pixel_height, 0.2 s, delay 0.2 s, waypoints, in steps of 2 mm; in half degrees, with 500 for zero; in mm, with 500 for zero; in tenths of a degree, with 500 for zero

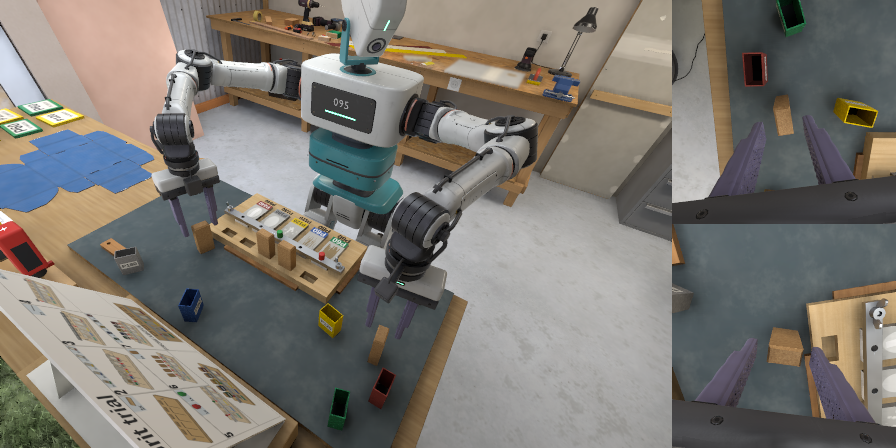R -304 565 616, 0 100 0, 76 0 65, 64. L 136 530 332, 0 100 0, -92 0 39, 46. Base. Camera 1512, 5 65 76, 100 -8 0

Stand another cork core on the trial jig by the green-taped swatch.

R200227469500501501460 L384324491500501500500 B500500500
